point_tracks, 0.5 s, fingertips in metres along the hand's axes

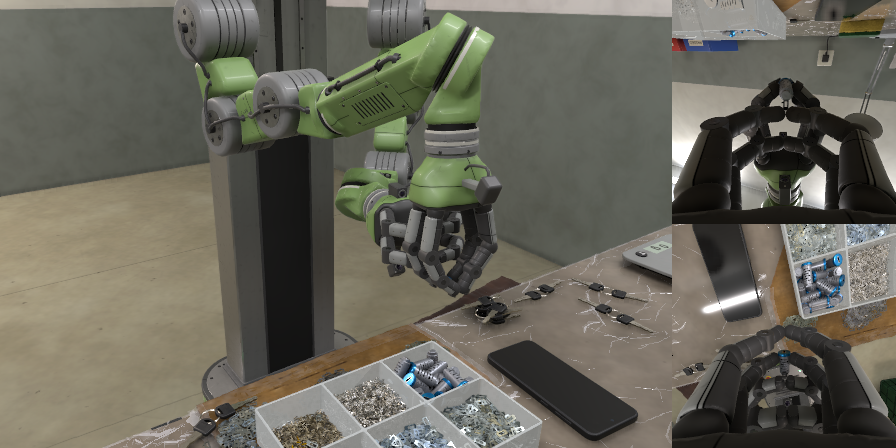R 137 65 678, 5 96 26, -95 13 -29, 0, tips 18 -5 146, 18 8 146, -18 12 146, -18 -13 147. L 125 28 694, 32 29 -90, 94 -15 29, 0, tips 18 9 131, 18 -7 131, -18 -6 131, -18 6 131. Camera 1185, 0 -93 -38
0: (450.5, 178.5, 0.647)
1: (457.7, 276.7, 0.681)
2: (442.8, 279.3, 0.675)
3 thumb: (0.018, -0.005, 0.146)
4 index: (0.018, 0.008, 0.146)
5 middle: (-0.018, 0.012, 0.146)
6 ring: (-0.018, -0.013, 0.147)
10: (396.4, 217.6, 0.802)
11: (445.3, 244.4, 0.697)
12: (430.7, 246.9, 0.691)
13 thumb: (0.018, 0.009, 0.131)
14 index: (0.018, -0.007, 0.131)
15 middle: (-0.018, -0.006, 0.131)
16 ring: (-0.018, 0.006, 0.131)

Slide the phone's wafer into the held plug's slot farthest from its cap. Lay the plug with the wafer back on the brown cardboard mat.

0: (450.5, 178.5, 0.647)
1: (457.7, 276.6, 0.681)
2: (442.7, 279.2, 0.675)
3 thumb: (0.018, -0.003, 0.145)
4 index: (0.018, 0.005, 0.145)
5 middle: (-0.018, 0.008, 0.145)
6 ring: (-0.018, -0.009, 0.145)
10: (396.3, 219.4, 0.802)
11: (445.2, 246.4, 0.697)
12: (430.5, 249.0, 0.691)
13 thumb: (0.018, 0.007, 0.130)
14 index: (0.018, -0.003, 0.129)
15 middle: (-0.018, -0.003, 0.129)
16 ring: (-0.018, 0.003, 0.129)
